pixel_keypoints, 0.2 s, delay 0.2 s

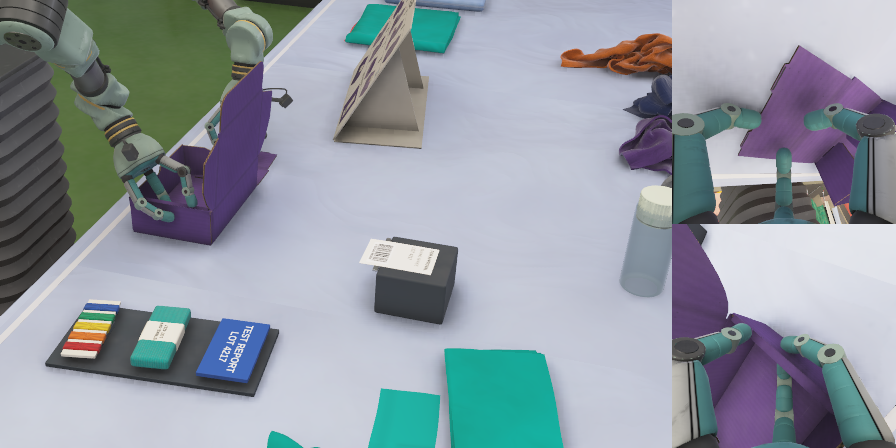R -288 -18 1592, 51 86 2, -78 45 43, 32, tips 0 -47 145, 9 -1 145, -13 8 145. L -203 -151 1896, -12 97 22, 71 23 -67, 48, tips 0 31 133, 30 -17 133, -26 -15 132. Base. Camera 1656, 3 -86 -51

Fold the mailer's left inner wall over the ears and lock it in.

R303399501344481504329495500t500507500i486498493m504501499 L414297516413380497393380495t500500500i496502500m499500500 B500500500
